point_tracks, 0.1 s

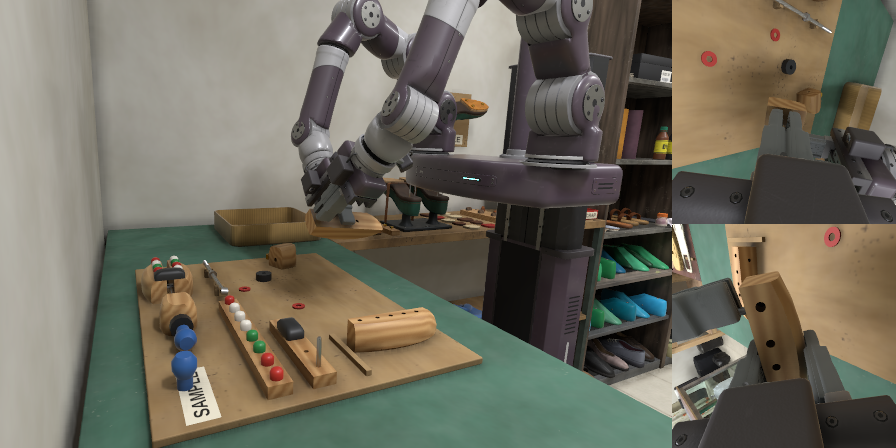R 7 3 798, 27 84 -47, -50 54 67, 38. L -19 -22 741, -55 59 60, -30 -80 52, 5. Base. Camera 298, 3 -98 -19
0: (322.0, 173.5, 0.855)
1: (347.0, 215.7, 0.778)
2: (331.0, 232.7, 0.817)
10: (365.1, 163.1, 0.669)
11: (321.9, 204.5, 0.747)
12: (326.1, 215.9, 0.734)
base: (0.000, 0.000, 0.000)

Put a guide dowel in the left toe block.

0: (322.8, 172.2, 0.852)
1: (347.3, 215.2, 0.779)
2: (333.3, 229.9, 0.810)
10: (360.0, 169.5, 0.678)
11: (318.6, 210.9, 0.755)
12: (321.8, 220.1, 0.745)
